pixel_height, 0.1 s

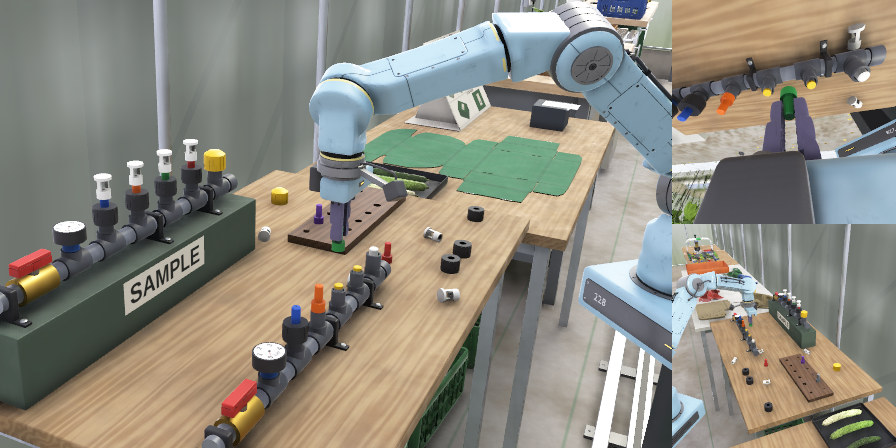R 24 421 1018, 0 100 0, 40 0 92, 11. Base. Camera 571, 2 37 93, 100 -5 0

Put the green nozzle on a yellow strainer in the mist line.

R335246138500500500498 B500500500
